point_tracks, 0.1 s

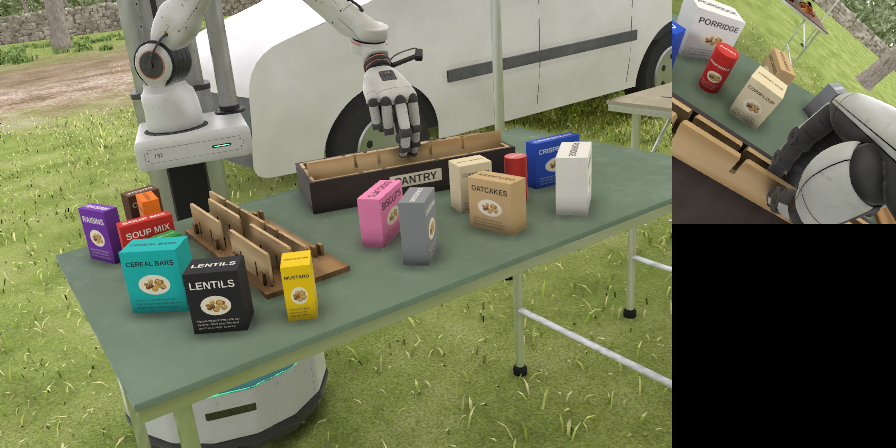R 158 -171 1550, 14 97 20, 17 18 -97, 1, tips 20 56 176, 33 78 177, 9 78 177, -15 61 79, -31 59 72. Base. Camera 491, -12 -93 -34
0: (398.7, 93.7, 1.526)
1: (403.9, 147.0, 1.561)
2: (406.4, 147.6, 1.540)
3: (0.020, 0.056, 0.176)
4: (0.033, 0.078, 0.177)
5: (0.009, 0.078, 0.177)
6: (-0.015, 0.061, 0.079)
7: (-0.031, 0.059, 0.072)
base: (0.000, 0.000, 0.000)

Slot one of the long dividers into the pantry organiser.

0: (398.8, 95.5, 1.528)
1: (404.2, 148.6, 1.562)
2: (406.6, 149.2, 1.542)
3: (0.021, 0.073, 0.170)
4: (0.032, 0.070, 0.175)
5: (0.008, 0.071, 0.174)
6: (-0.014, 0.060, 0.079)
7: (-0.031, 0.059, 0.073)
